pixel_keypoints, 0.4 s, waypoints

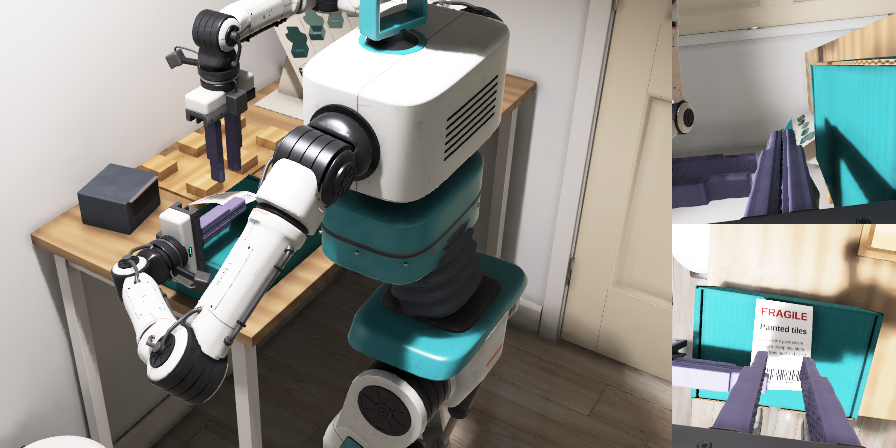R -193 -97 1733, 0 82 57, 55 -47 69, 35. L -174 -31 1725, 55 -46 69, 3 84 54, 0. Base. Camera 1106, 0 -82 -57

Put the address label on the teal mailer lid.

L370535497415495498414477496 B500500500
